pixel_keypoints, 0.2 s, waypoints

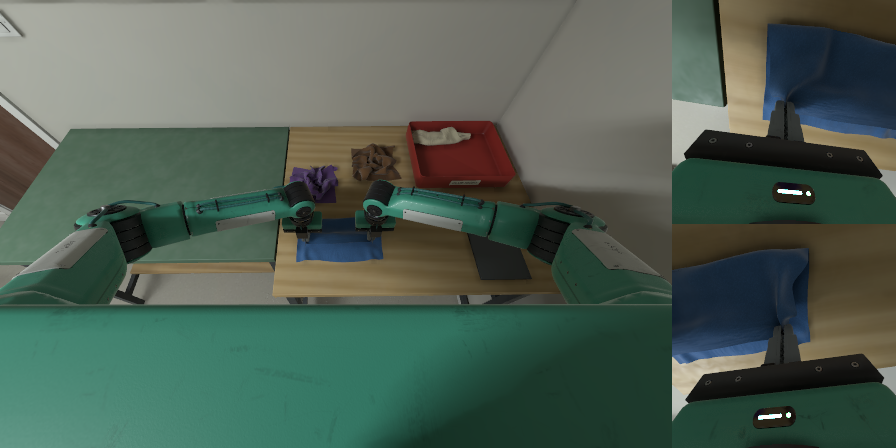R 113 39 848, 1 50 87, 100 -1 -1, 2. L -97 42 846, -1 50 87, 100 0 2, 2. Base. Head 0 60. Camera 815, 0 -50 -87

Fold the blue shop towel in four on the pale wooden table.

R539493496533522496537521496 L465495495471523496467523496 B500500500 E500500
